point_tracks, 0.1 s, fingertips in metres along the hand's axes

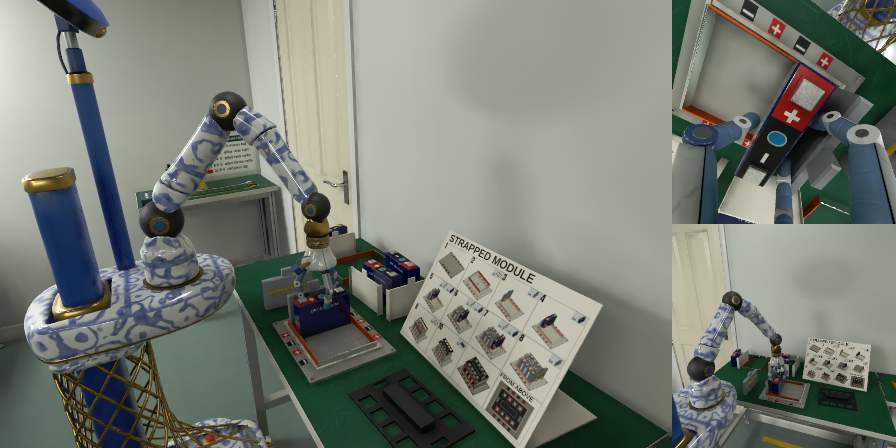R -41 198 1141, 4 96 29, -43 -24 87, 63, tips 0 -39 147, 34 19 146, -35 20 147. Base. Camera 665, -6 -94 -34
0: (317.6, 254.9, 1.107)
1: (326.3, 303.0, 1.105)
2: (313.9, 290.8, 1.177)
3 thumb: (0.000, -0.039, 0.147)
4 index: (0.034, 0.019, 0.146)
5 middle: (-0.035, 0.020, 0.147)
base: (0.000, 0.000, 0.000)

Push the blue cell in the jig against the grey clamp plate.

0: (317.0, 252.1, 1.104)
1: (326.9, 301.4, 1.096)
2: (312.4, 287.4, 1.181)
3 thumb: (0.000, -0.048, 0.147)
4 index: (0.042, 0.024, 0.146)
5 middle: (-0.042, 0.025, 0.147)
